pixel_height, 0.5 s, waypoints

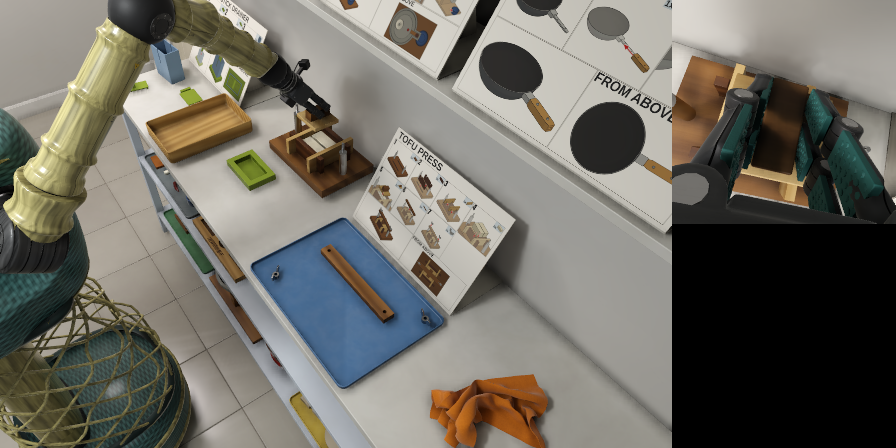R -59 970 1372, 50 78 37, 60 -1 -80, 29. Base. Camera 1187, 0 73 68, 100 1 0

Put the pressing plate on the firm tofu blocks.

R318122151500500497471 B500500500
